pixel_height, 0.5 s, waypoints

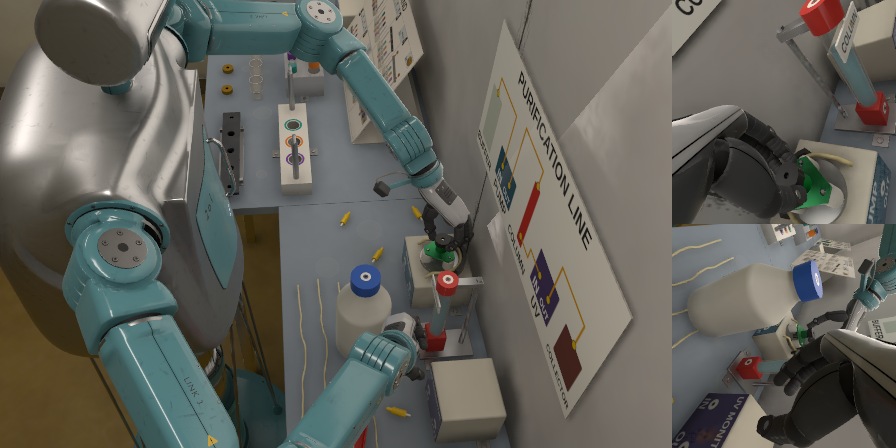R 137 967 521, 47 88 0, 0 0 100, 36, tips 15 21 125, 21 72 126, 4 71 125. L 210 1003 796, 0 100 0, -84 0 54, 22, tips 14 -28 124, 22 -66 126, 4 -66 125. Base. Camera 1146, 0 77 64, 100 -1 0

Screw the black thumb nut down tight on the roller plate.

R416358179t500500500i500500500m500500500 L441238143500571500485t503485496i499510497m501506498
